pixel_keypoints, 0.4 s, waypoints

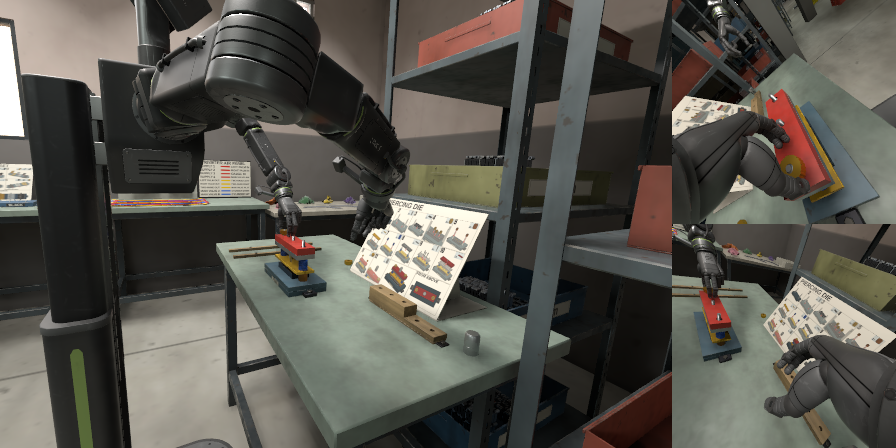R 51 19 704, -37 87 33, 44 -14 88, 40, tips 12 13 105, 20 65 106, 5 66 106, -8 34 55, -17 33 50. L -167 26 1085, -5 98 17, -57 -17 80, 52, tips 16 -4 105, 20 -69 106, 6 -69 105, -8 -34 55, -18 -33 50. Base. Camera 372, 4 -98 -18

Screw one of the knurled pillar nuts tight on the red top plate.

R544437500517516496528508504t500499500l500500500 L452457500447508494455512506t492487499i500500500m500500500r500500500l500500500 B500500500
